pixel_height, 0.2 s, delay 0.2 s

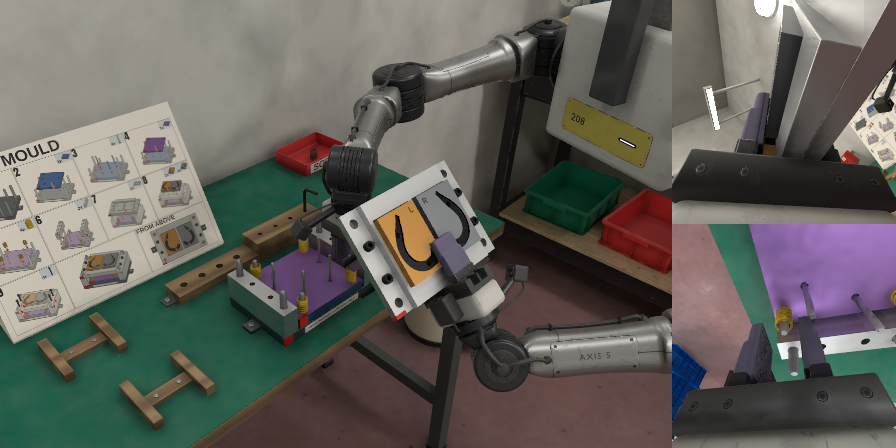R 30 659 873, 1 100 0, -70 1 71, 30. L 137 507 689, -51 -71 50, -50 71 50, 30. Base. Camera 754, 0 56 83, 100 -1 0

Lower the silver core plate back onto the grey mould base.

R349217177480503492519 L432241260502500503471 B500500500
